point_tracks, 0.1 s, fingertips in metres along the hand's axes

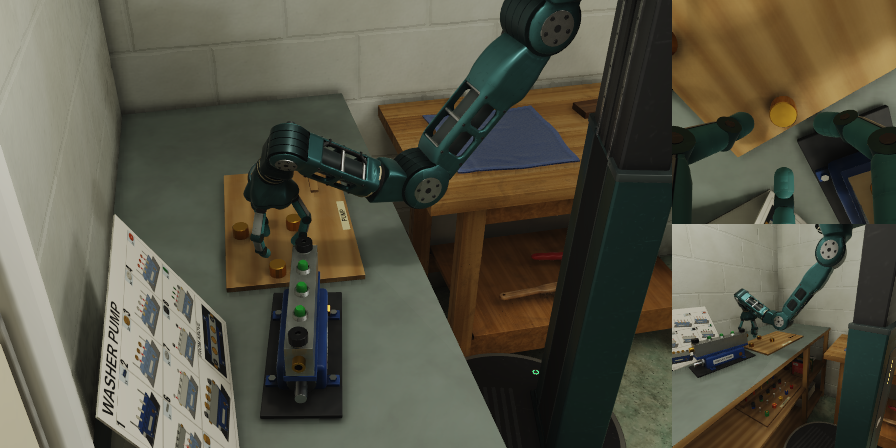R -115 29 1423, 2 82 57, 57 46 -68, 57, tips 0 -37 153, 32 18 153, -32 18 153. Base. Camera 934, -2 -82 -57
0: (270.1, 184.6, 1.354)
1: (264.1, 228.7, 1.449)
2: (285.1, 248.2, 1.397)
3 thumb: (0.000, -0.037, 0.153)
4 index: (0.032, 0.018, 0.153)
5 middle: (-0.032, 0.018, 0.153)
base: (0.000, 0.000, 0.000)

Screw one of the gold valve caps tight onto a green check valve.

0: (271.0, 196.3, 1.369)
1: (265.2, 239.4, 1.464)
2: (285.8, 259.1, 1.411)
4 index: (0.031, 0.018, 0.153)
5 middle: (-0.031, 0.018, 0.153)
base: (0.000, 0.000, 0.001)
